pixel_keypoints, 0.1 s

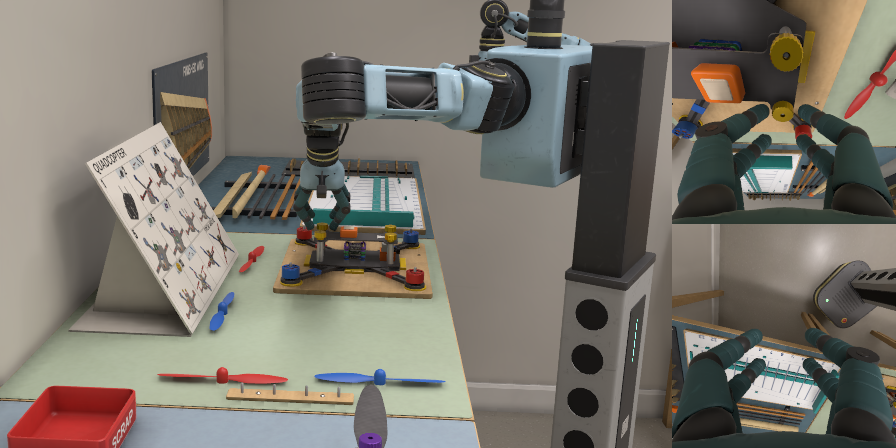R 368 -284 2098, -2 97 26, 21 26 -94, 42, tips 19 -29 131, 19 29 131, -19 29 131, -19 -29 131. L -27 -11 1690, -2 82 57, -100 -3 0, 28, tips 19 22 131, 19 -22 131, -19 -22 131, -19 22 131. Base. Camera 509, 2 -97 -26

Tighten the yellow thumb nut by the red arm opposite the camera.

R653249500645322500655326500t500499501i500500500m500500500r500500500 L495410503472491491489487506i500500500m500500500r500499500 B500500500
